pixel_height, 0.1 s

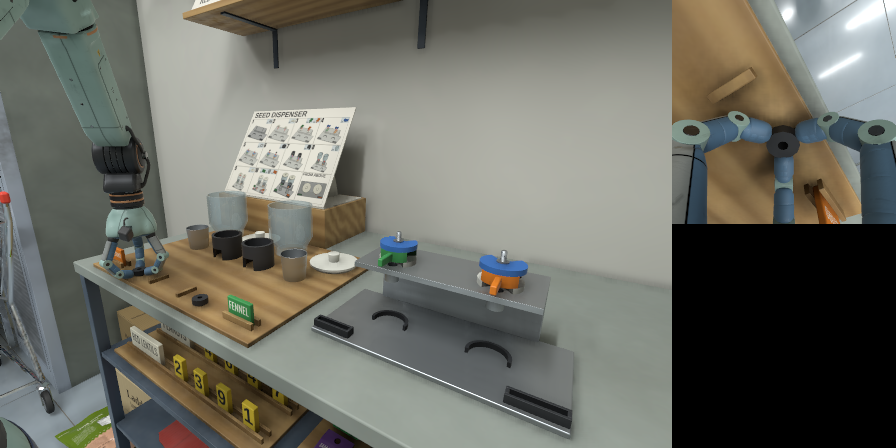R -422 299 677, 1 100 0, -100 1 9, 24, tips 0 -21 133, 17 10 133, -18 10 133. Base. Camera 311, 0 26 96, 100 0 0

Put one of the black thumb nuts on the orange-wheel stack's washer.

R139273012500500500483t500507495i490494492m509494493 B500500500
